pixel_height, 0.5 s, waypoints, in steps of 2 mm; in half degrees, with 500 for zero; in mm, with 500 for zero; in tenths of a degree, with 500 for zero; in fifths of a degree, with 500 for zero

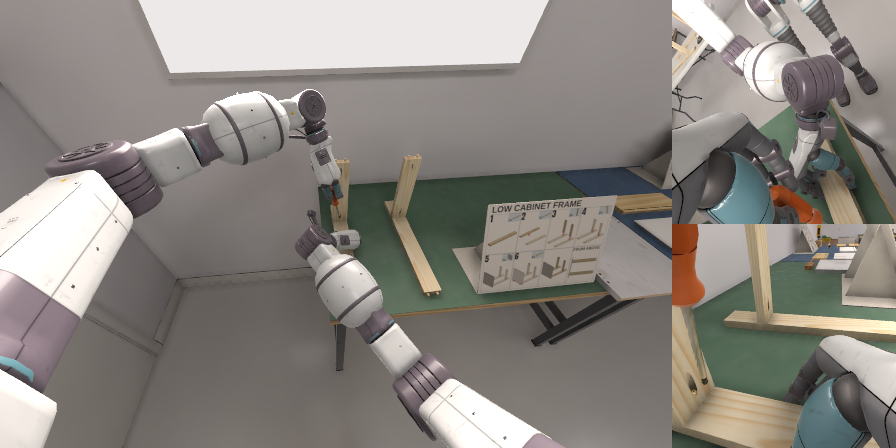R 30 718 597, -7 84 54, 99 1 12, 34, tips 21 20 153, 21 94 154, 9 56 79. L -12 485 620, 20 92 33, -36 -24 90, 11, tips 21 -42 153, 36 -76 154, 9 -71 154. Base. Head 2 46. Camera 1538, 0 72 70, 100 0 0

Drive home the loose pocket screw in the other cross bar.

R343241411499499499484t502529494i505471494m500500500 L336188528488395471489t504475491i495518493m500510496 B500500500 E502500
